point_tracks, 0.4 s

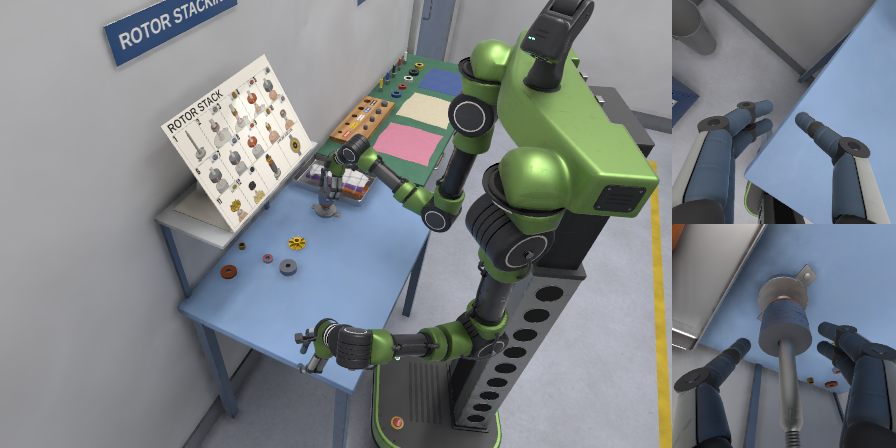R -35 -122 1631, -33 76 56, 38 65 -66, 74, tips 0 -46 145, 12 45 146, -12 45 146. L -79 343 1143, -49 59 64, -13 -78 62, 24, tips 0 21 146, 12 -20 147, -12 -20 146. Base. Camera 1153, 2 -71 -70
0: (336.1, 162.1, 1.564)
1: (320.7, 182.1, 1.662)
2: (330.1, 197.5, 1.599)
3: (0.000, -0.046, 0.145)
4: (0.012, 0.045, 0.146)
5: (-0.012, 0.045, 0.146)
10: (326.3, 336.6, 1.066)
11: (303.3, 348.5, 1.156)
12: (304.8, 365.0, 1.129)
13: (0.000, 0.021, 0.146)
14: (0.012, -0.020, 0.147)
15: (-0.012, -0.020, 0.146)
base: (0.000, 0.000, 0.000)

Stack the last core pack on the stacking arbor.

0: (344.7, 159.6, 1.569)
1: (328.8, 179.6, 1.668)
2: (338.5, 194.9, 1.605)
3: (0.000, -0.047, 0.145)
10: (326.2, 336.6, 1.066)
11: (303.3, 348.4, 1.157)
12: (304.8, 365.0, 1.129)
15: (-0.012, -0.019, 0.146)
